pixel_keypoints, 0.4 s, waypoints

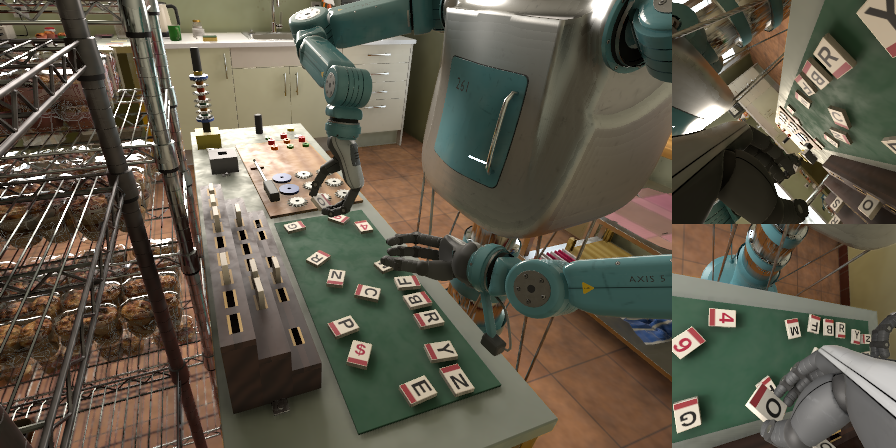R -27 -48 771, -63 61 49, 66 75 -9, 28, tips 15 25 124, 21 68 125, 4 68 125. L 90 48 602, -95 -4 30, -30 31 -90, 36, tips 15 -21 124, 22 -73 125, 4 -72 125. Base. Camera 501, 3 -85 -53

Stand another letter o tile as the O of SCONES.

R532406459479446457487468458t501505500i500497499m500498499 L679576424588560476598551467t500500500i500500500m500500500 B500500500
